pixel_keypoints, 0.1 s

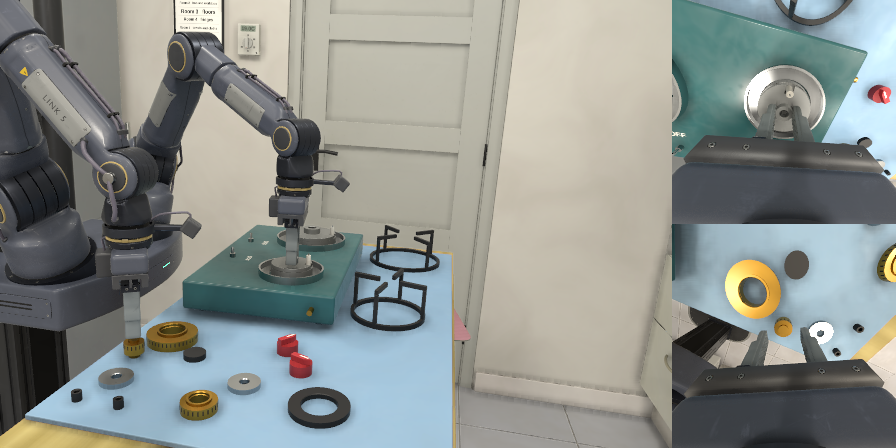R -303 146 795, -5 97 24, 34 24 -91, 46. L -83 61 1014, -5 97 24, -3 24 -97, 23. Base. Camera 1274, 5 -97 -24

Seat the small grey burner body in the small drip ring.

R295537503 L458454499454552495457540504
